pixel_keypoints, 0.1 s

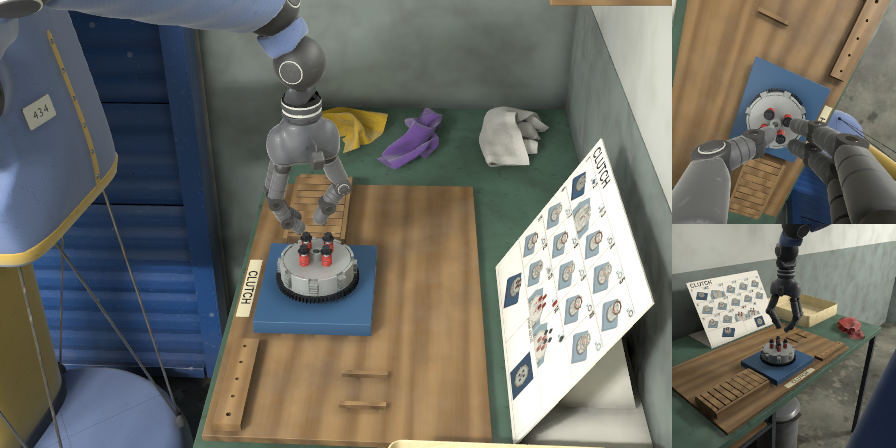R -46 -13 1510, 2 83 56, -97 16 -19, 15, tips 0 -22 176, 15 16 178, -15 16 178. Base. Camera 1805, -3 -83 -56

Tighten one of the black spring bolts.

R465389501476484502460491500t500507499i500497499m500496499 B500500500
